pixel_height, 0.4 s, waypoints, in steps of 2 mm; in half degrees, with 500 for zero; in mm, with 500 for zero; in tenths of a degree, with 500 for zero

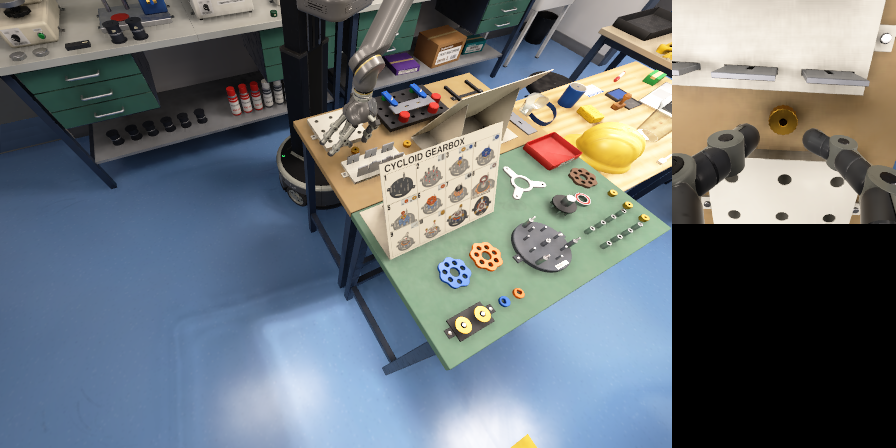R 106 706 820, 0 100 0, -89 0 -45, 37, tips 0 -34 176, 30 122 160, 0 27 177, -30 124 157. Base. Camera 1588, 3 84 54, 100 -4 0

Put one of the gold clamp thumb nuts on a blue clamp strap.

R356142434499501500504t500500500i500503497m500504501r500501500 B500500500
